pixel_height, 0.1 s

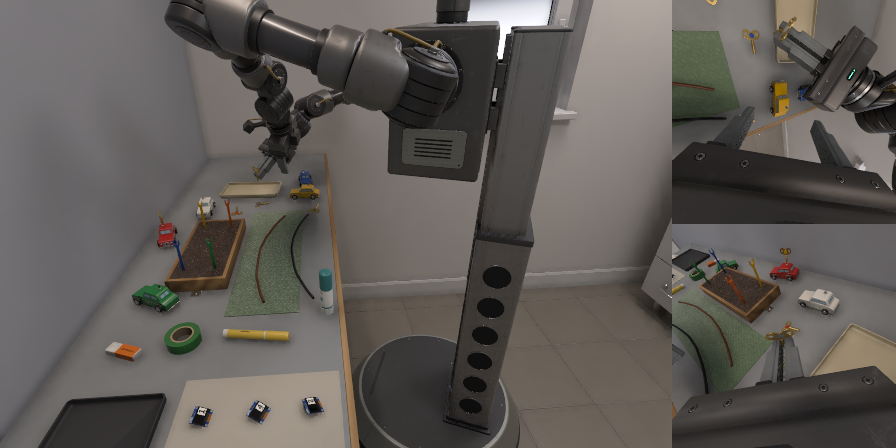R -250 422 1117, -54 56 -63, -76 0 65, 5. L -148 358 1073, 4 84 53, 24 -53 81, 79. Base. Camera 520, -1 48 88, 100 3 0

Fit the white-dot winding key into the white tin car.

R244175097501522500496 L269162161493517512485 B500500500
